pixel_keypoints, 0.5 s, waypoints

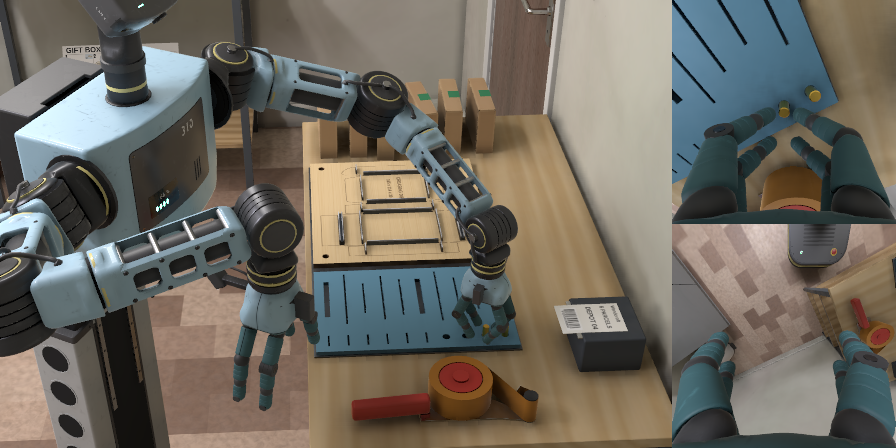R -75 176 1298, 1 82 57, 44 -52 73, 112, tips 19 -66 131, 19 66 131, -19 66 131, -19 -66 131. L 265 189 1838, 2 82 57, 88 26 -40, 17, tips 19 17 131, 19 -16 131, -19 -16 131, -19 16 131. Base. Camera 2056, -2 -82 -57

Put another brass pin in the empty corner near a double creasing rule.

R436595500 L649583503655666503634655504t500500500i500499501m500498501r500502501 B500500500
